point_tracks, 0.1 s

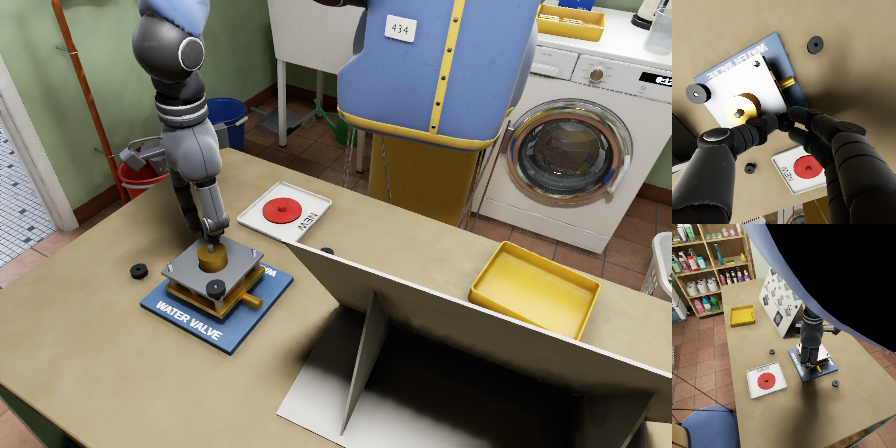R -193 -1 682, -3 75 66, -53 -57 62, 13, tips 0 -19 176, 15 15 177, -15 17 178. Camera 552, 3 -75 -66
0: (191.7, 154.6, 0.602)
1: (210.1, 228.8, 0.672)
2: (202.3, 216.2, 0.692)
3: (0.000, -0.019, 0.176)
4: (0.015, 0.015, 0.177)
5: (-0.015, 0.017, 0.178)

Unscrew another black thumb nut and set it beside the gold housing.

0: (193.8, 155.4, 0.605)
1: (212.9, 225.4, 0.681)
2: (203.1, 220.2, 0.689)
3: (0.000, -0.008, 0.172)
4: (0.015, 0.009, 0.175)
5: (-0.015, 0.009, 0.175)
